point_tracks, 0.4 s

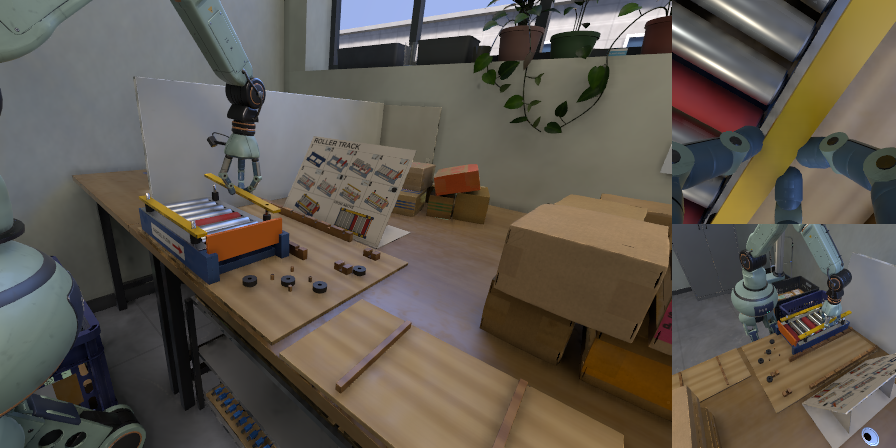R -266 -97 862, -16 93 33, 67 -15 73, 20, tips 0 -23 147, 11 10 144, -11 10 144. Base. Camera 1108, 6 -94 -34
0: (241.8, 144.2, 0.823)
1: (232.7, 188.5, 0.848)
2: (245.5, 187.6, 0.877)
3: (0.000, -0.023, 0.147)
4: (0.011, 0.010, 0.144)
5: (-0.011, 0.010, 0.144)
base: (0.000, 0.000, 0.000)

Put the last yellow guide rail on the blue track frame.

0: (241.2, 145.5, 0.823)
1: (234.6, 189.5, 0.854)
2: (242.5, 188.9, 0.872)
3: (0.000, -0.012, 0.143)
4: (0.007, 0.004, 0.141)
5: (-0.007, 0.004, 0.141)
